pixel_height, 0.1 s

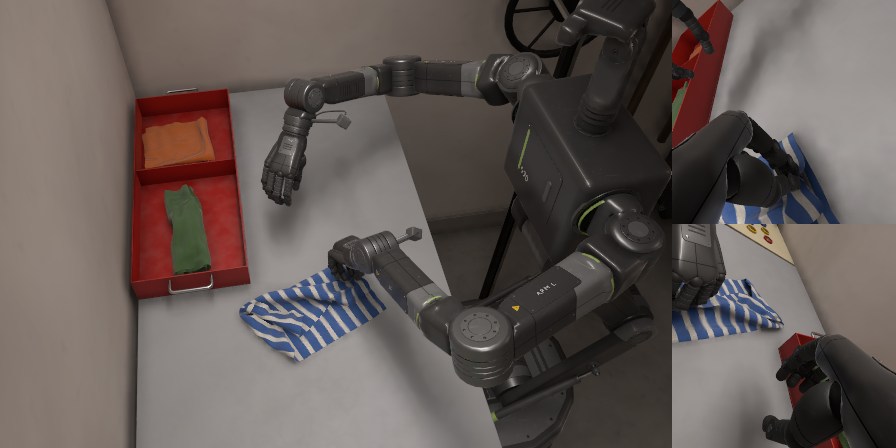R -100 1116 967, -5 99 -13, -37 -14 -92, 40, tips 15 19 124, 21 74 126, 4 75 126, -13 75 122, -28 76 109. L 46 1198 805, 2 100 -4, 50 -5 -86, 0, tips 16 -37 126, 22 -49 125, 8 -50 126, -12 -47 122, -28 -49 109. Base. Camera 1234, 0 79 62, 100 0 0

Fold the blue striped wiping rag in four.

R290192118t500500500i500501500l500500501 L357271042496500498500t505455474i496525487m497511493r500500500l500499500 B500500500
